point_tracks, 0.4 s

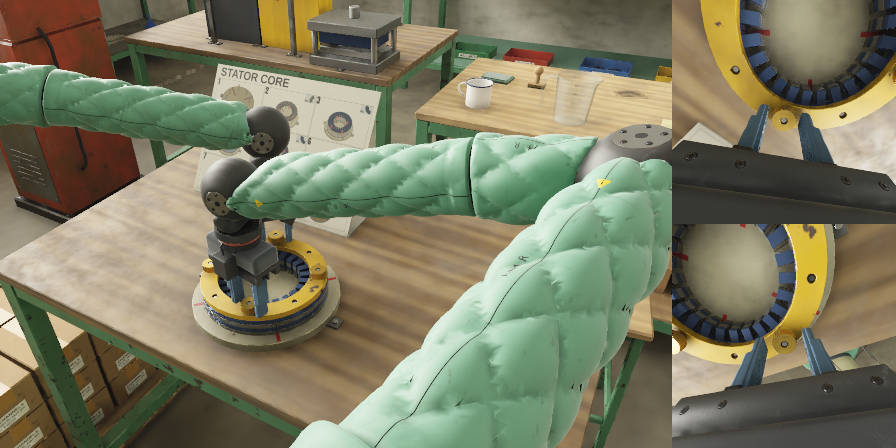R -139 124 904, 2 83 56, 77 34 -54, 44. L -114 20 1062, 3 83 56, -100 5 -2, 38. Base. Camera 677, -3 -83 -56
0: (239.4, 239.5, 0.837)
1: (234.7, 292.1, 0.921)
2: (262.2, 309.0, 0.887)
10: (268.3, 177.7, 0.996)
11: (259.0, 234.4, 1.062)
12: (290.1, 232.8, 1.063)
base: (0.000, 0.000, 0.000)

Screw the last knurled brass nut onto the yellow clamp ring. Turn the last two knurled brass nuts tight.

0: (234.7, 208.9, 0.807)
1: (230.2, 266.2, 0.891)
2: (258.5, 282.7, 0.856)
10: (268.5, 177.7, 0.995)
11: (259.2, 234.4, 1.062)
12: (290.2, 232.7, 1.063)
